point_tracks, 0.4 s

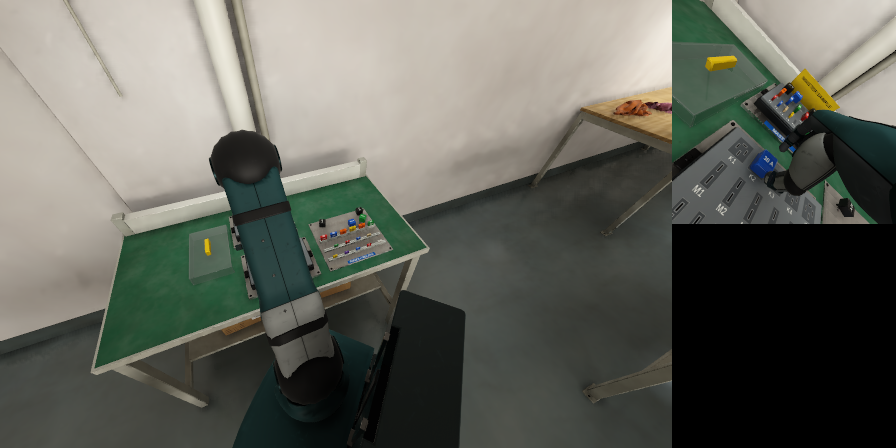R -265 77 930, 1 69 73, -42 -65 63, 22, tips 15 22 124, 16 73 125, 6 44 74. Base. Head -68 46. Camera 1618, 0 -69 -72
0: (256.0, 221.3, 0.843)
1: (265.2, 247.7, 0.917)
2: (262.5, 239.8, 0.944)
3: (0.015, 0.022, 0.124)
4: (0.016, 0.073, 0.125)
5: (0.006, 0.044, 0.074)
base: (0.000, 0.000, 0.000)
head: (-1.184, 0.804)

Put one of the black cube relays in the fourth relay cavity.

0: (277.7, 208.2, 0.876)
1: (284.0, 235.1, 0.948)
2: (282.5, 227.1, 0.977)
3: (0.015, 0.021, 0.124)
4: (0.016, 0.074, 0.125)
5: (0.006, 0.044, 0.075)
head: (-1.182, 0.804)
